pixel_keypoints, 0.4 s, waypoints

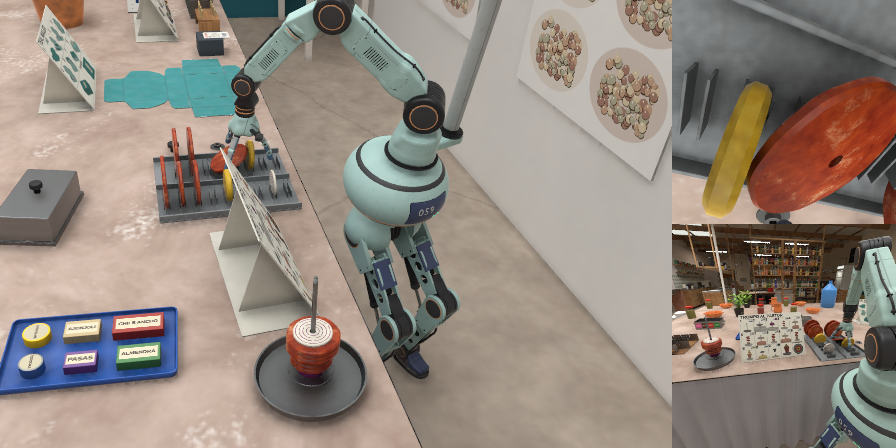R -296 -218 2057, -14 78 61, -98 -4 -17, 142, tips 0 -87 144, 78 45 143, -78 45 143. Base. Camera 1060, 6 -82 -56

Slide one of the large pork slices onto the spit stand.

R408350502432401503380396502t500500500i498499500m502499501 B499500500
